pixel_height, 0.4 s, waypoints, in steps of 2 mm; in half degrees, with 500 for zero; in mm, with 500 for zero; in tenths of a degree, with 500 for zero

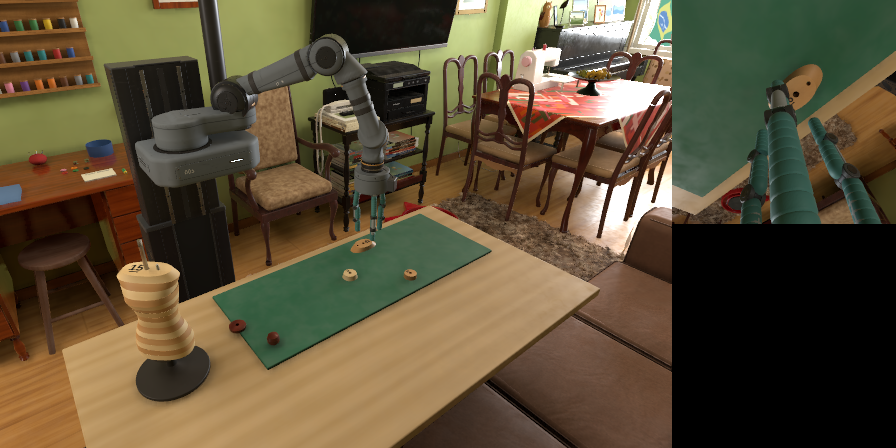R 100 664 1145, 0 100 0, -80 0 -60, 63. Base. Camera 1526, 0 49 87, 100 1 0

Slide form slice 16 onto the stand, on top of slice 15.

R368238413499499500500 B500500500
